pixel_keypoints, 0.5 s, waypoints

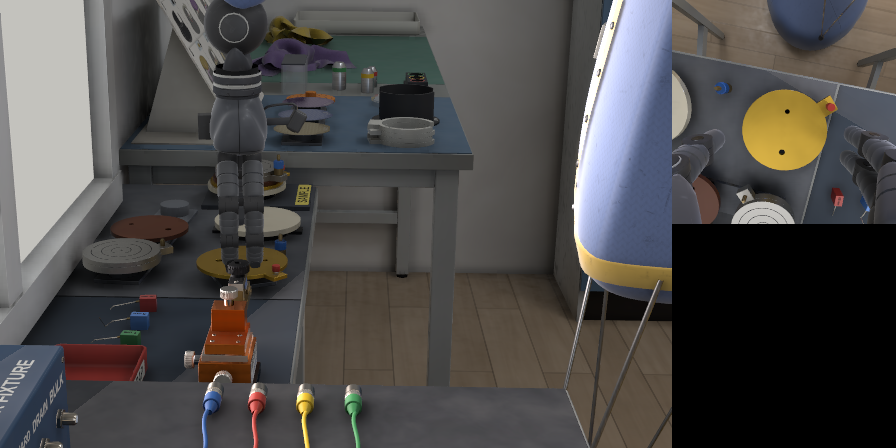R -122 8 1437, 0 95 32, 10 31 -94, 135, tips 0 -80 177, 15 78 178, -15 78 178. Camera 512, 1 -95 -30

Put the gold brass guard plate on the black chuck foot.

R404384501404492499408548503t500506501i500496501m500496501
